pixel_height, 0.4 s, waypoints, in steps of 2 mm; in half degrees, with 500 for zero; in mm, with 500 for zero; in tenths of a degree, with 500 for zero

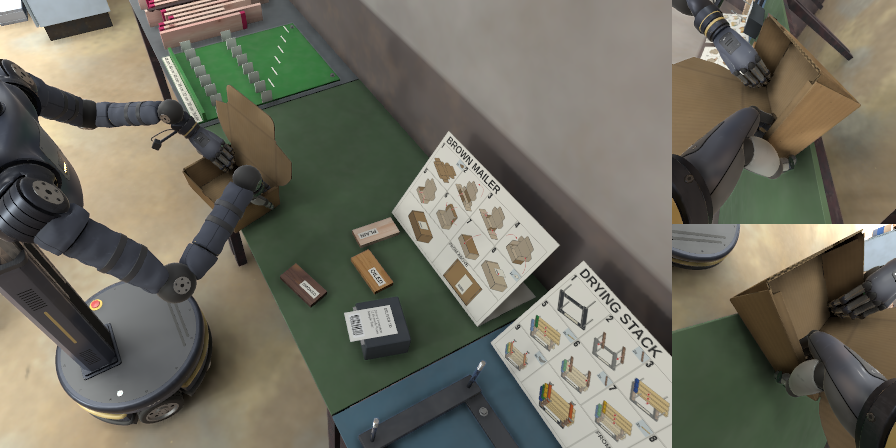R -200 1109 934, 55 82 16, -70 35 63, 4, tips 17 42 123, 20 62 124, 4 59 124, -13 59 122, -27 61 109. L -370 1109 1108, 29 93 25, -71 3 70, 32, tips 15 -28 124, 21 -76 126, 4 -75 126, -13 -71 122, -28 -67 109. Base. Camera 1933, 0 79 61, 100 0 0

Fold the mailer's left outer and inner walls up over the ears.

R269207407498501500496t505537476i500482493m501490496r500500500l500500500 L221163411500500500495t500495500i500501500m500500500r500501500l500498500 B500500500
